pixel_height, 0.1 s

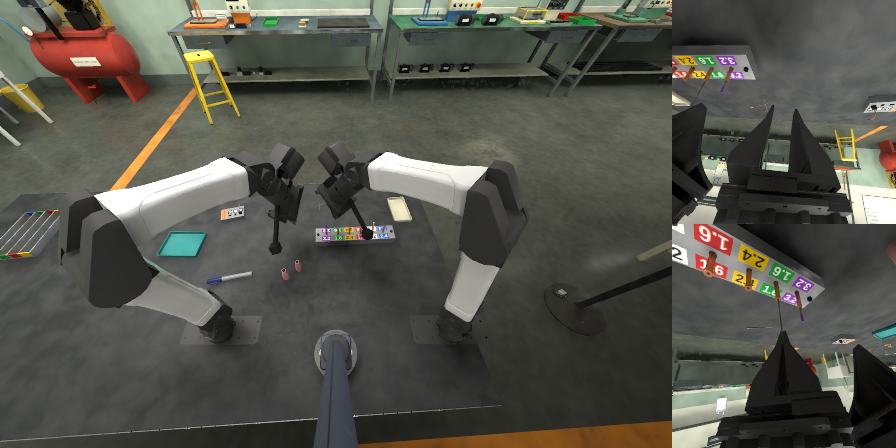R 0 528 441, -37 86 36, -70 0 -72, 1. L -136 514 410, 9 89 46, -98 -1 19, 26. Head 0 52. Camera 638, 0 79 62, 100 0 0

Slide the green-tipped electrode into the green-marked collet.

R336218100499500499499 L289221125500500500500 E500499
